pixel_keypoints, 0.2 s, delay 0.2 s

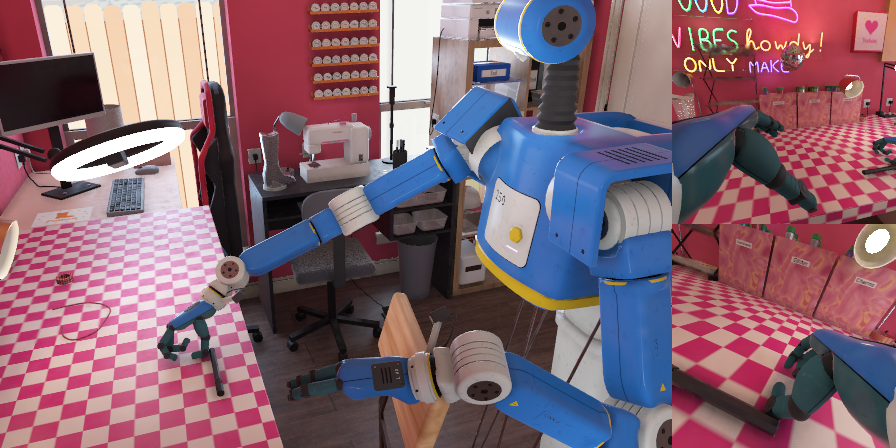R -336 305 1205, 0 100 -10, -94 -4 -33, 16, tips 18 26 106, 17 69 108, 6 44 75. L -9 237 791, -54 42 73, 84 13 53, 96, tips 15 12 123, 21 -106 124, 4 -106 125. Base. Camera 736, -3 -92 -38

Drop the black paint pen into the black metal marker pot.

R349607491358688492339689490t499497501i500500500m500500500 L541715500 B500500500
